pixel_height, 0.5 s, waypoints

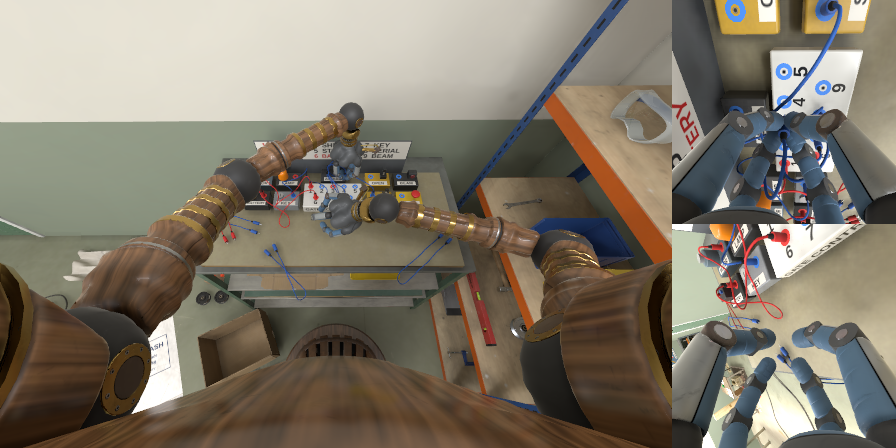R -48 740 452, -63 70 34, 10 50 -86, 33, tips 0 -27 178, 26 0 179, 0 26 179, -27 0 179. L 38 776 683, -3 100 3, 70 4 -71, 7, tips 0 14 180, 13 -1 179, 0 -13 179, -13 -1 179. Base. Head 0 60. Camera 919, 0 87 50, 100 0 0

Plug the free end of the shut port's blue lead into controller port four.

R322216179500500500499t500500500i500500500m500500500r500501500 L344176128502499500493t500476484i467501477m500531477r533500476 B500500500 E501500
